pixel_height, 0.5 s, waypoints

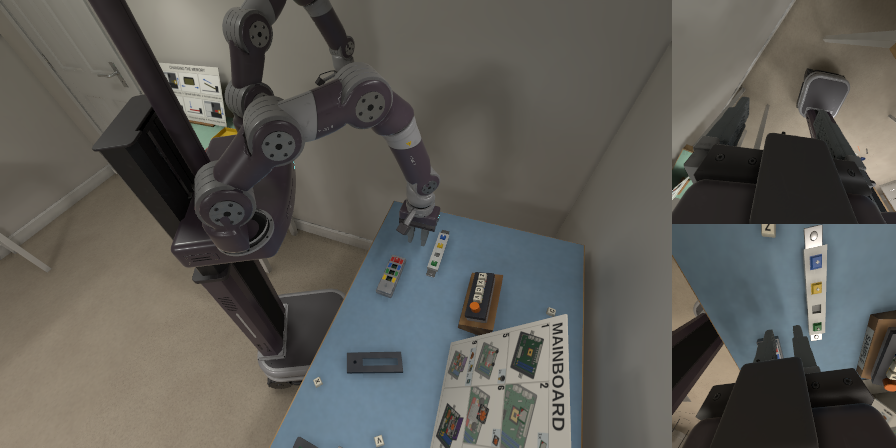R 135 729 570, 1 100 0, 90 -1 -44, 26. L -33 598 1072, 0 100 0, 5 0 -100, 94. Base. Camera 805, -10 74 66, 99 13 0

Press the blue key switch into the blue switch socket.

R442229052500501500500 L348111207 B500500500
